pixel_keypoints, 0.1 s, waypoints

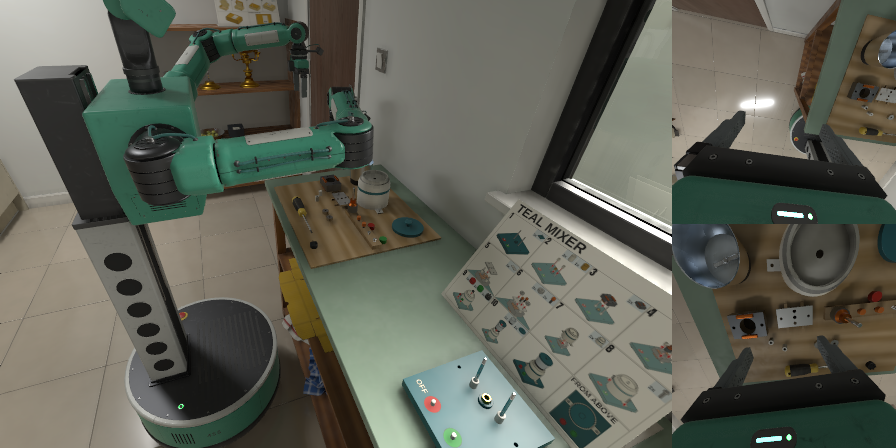R 8 -226 1177, -3 82 57, 42 53 -74, 95. L -147 -548 1375, -3 82 57, 35 54 -77, 110. Base. Camera 647, 3 -82 -57

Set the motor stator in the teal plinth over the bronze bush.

R496351555489389554501409550 L463252500 B500500500
